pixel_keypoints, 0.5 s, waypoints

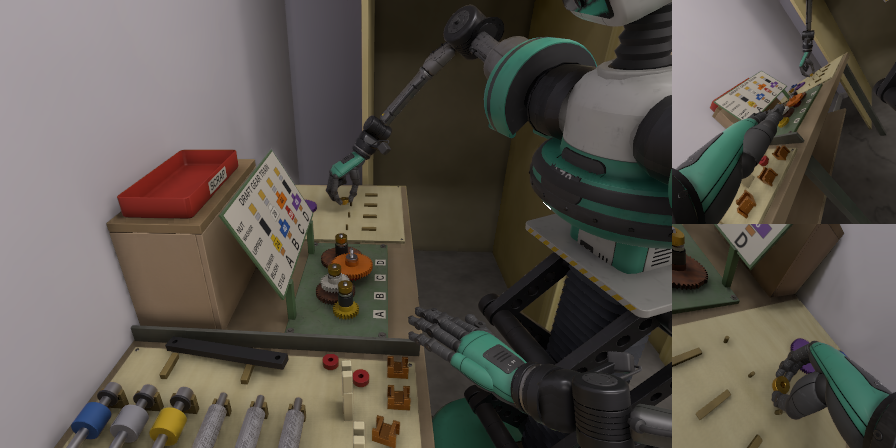R 25 -74 1221, 2 89 46, -96 15 -24, 19, tips 15 30 124, 23 63 124, 7 64 125, -10 43 56, -22 42 51. L 188 225 619, -21 60 77, 49 75 -45, 28, tips 55 -104 74, 26 -141 101, 5 -153 102, -18 -145 97, -40 -122 85. Base. Camera 547, -3 -88 -47

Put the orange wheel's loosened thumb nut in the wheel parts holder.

R507415508512472507504472511t499507498i500498499m499495498r499500500l501499500 L665678499635747498613698501t500500499i501497497m500500500r500500500l500500500 B500500500
